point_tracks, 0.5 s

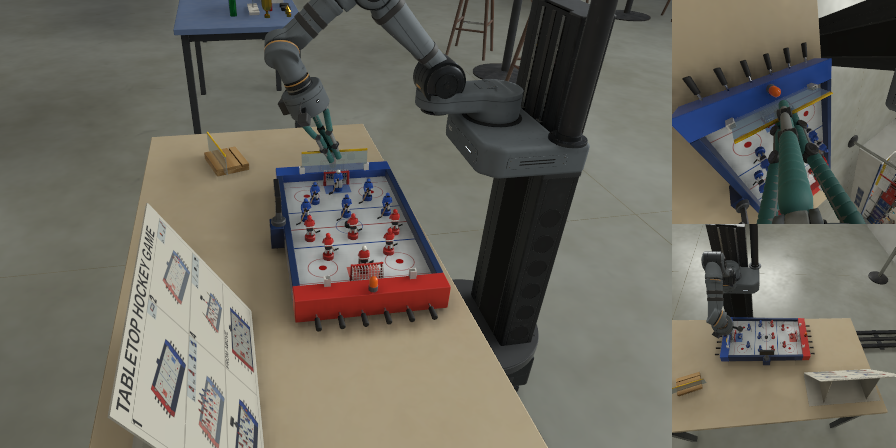R -7 -175 1411, 39 73 56, 71 -63 32, 8. Base. Camera 739, 1 -83 -55
0: (313.1, 114.7, 1.344)
1: (328.6, 157.4, 1.407)
2: (336.3, 151.1, 1.416)
base: (0.000, 0.000, 0.000)

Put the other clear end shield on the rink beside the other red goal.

0: (313.1, 114.8, 1.344)
1: (326.9, 158.8, 1.405)
2: (337.8, 149.8, 1.418)
